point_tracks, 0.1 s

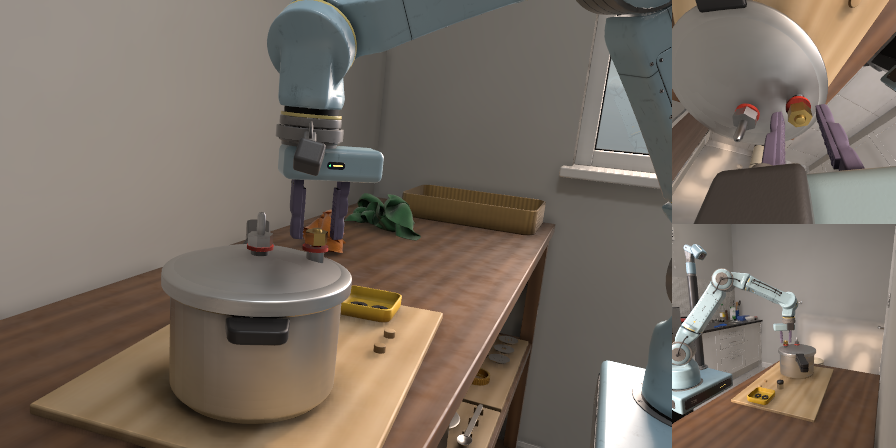R -36 3 641, -9 97 21, 96 3 28, 32. Camera 335, 8 -97 -21
0: (310.4, 111.7, 0.616)
1: (277.2, 224.9, 0.634)
2: (325.2, 226.2, 0.649)

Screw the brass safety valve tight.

0: (313.5, 112.3, 0.609)
1: (284.8, 229.5, 0.617)
2: (322.3, 225.1, 0.653)
